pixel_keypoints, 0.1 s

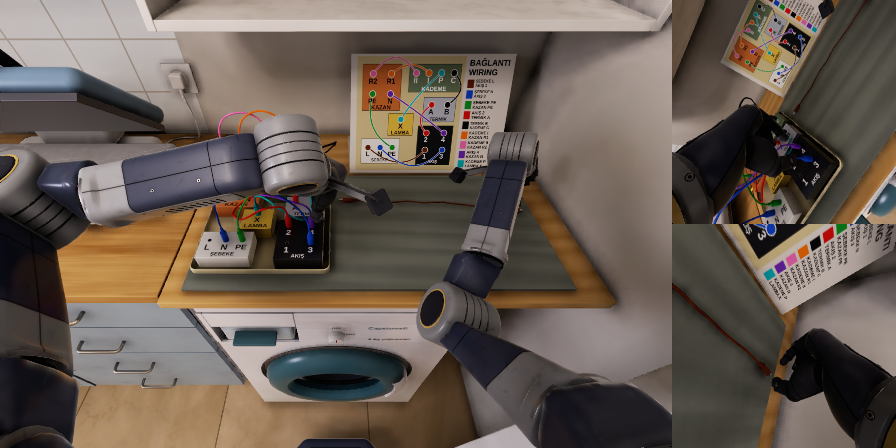R 424 -65 713, 51 66 55, 24 -72 65, 12, tips 15 28 124, 15 66 126, 6 44 74, -10 40 66, -22 39 60. L -24 -27 541, -18 56 81, -39 71 -58, 12, tips 15 -28 125, 15 -66 126, 6 -44 74, -10 -40 66, -21 -40 59. Base. Head 0 48. Camera 1450, 0 -67 -75

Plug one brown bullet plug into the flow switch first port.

R668400508679463512677453505t500500500i500500500m500500500r500500500l500500499 L521404586498478571505459574i500500499m500500500r500500500l500500499 B500500500
